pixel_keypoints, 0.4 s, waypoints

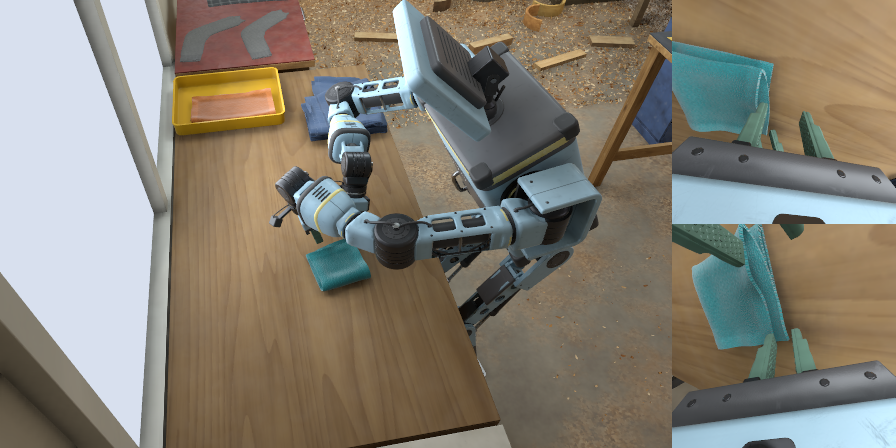R 40 32 1530, -7 93 36, -31 -37 88, 22. L -56 23 1495, 23 57 79, -34 -71 62, 44. Base. Camera 1198, 0 -66 -75

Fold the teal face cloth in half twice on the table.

R518460489515521500513513491 B500500500
